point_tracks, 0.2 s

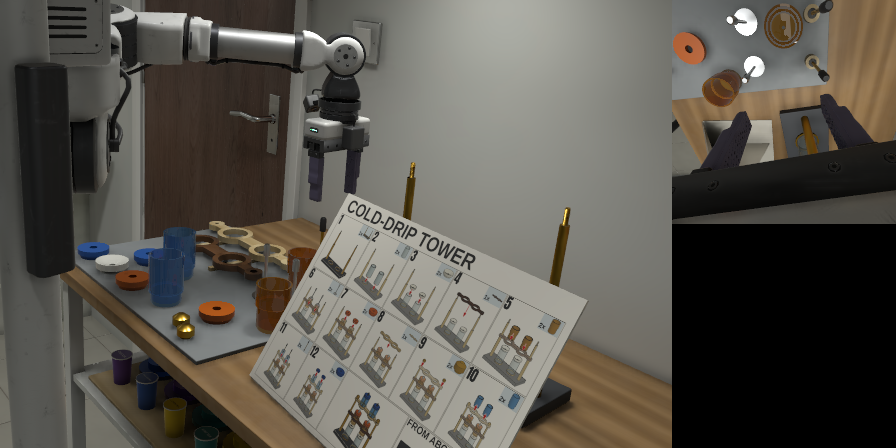R -4 -57 1252, -7 95 30, 68 -17 71, 75. Base. Camera 548, 8 -95 -30
0: (337.7, 117.9, 1.216)
1: (312.7, 193.0, 1.219)
2: (351.2, 185.0, 1.286)
base: (0.000, 0.000, 0.000)

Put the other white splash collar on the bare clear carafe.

0: (307.9, 122.6, 1.244)
1: (285.5, 196.6, 1.242)
2: (319.6, 187.5, 1.317)
